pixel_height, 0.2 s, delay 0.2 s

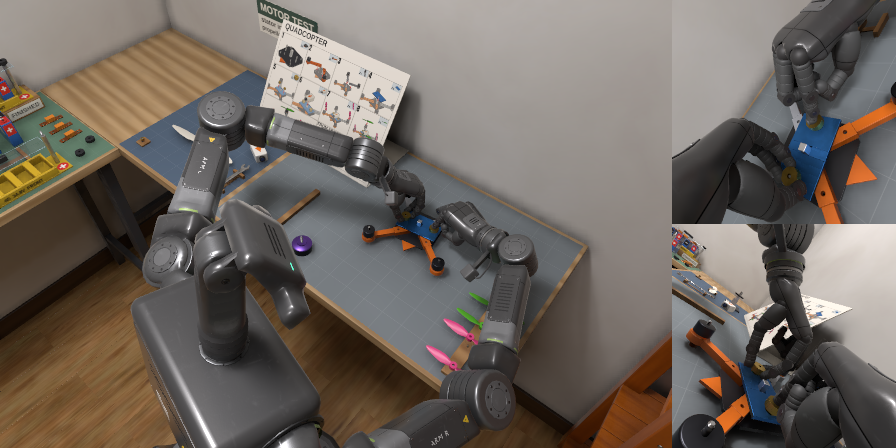R 232 889 756, -34 79 50, -46 -61 65, 0, tips 21 44 80, 17 50 125, 6 43 74, -10 40 66, -22 39 60. L 163 894 802, 1 100 1, -94 1 -33, 12, tips 24 -33 124, 24 -63 125, 5 -56 124, -9 -40 59, -21 -39 54. Base. Camera 935, 0 76 65, 100 0 0

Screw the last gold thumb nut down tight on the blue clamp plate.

R434230031498500499500t500500500i500501500m500500500r500500500l500499500 L405213040499501500509t499505500i500496500m500493500r500500501l500500500 B500500500
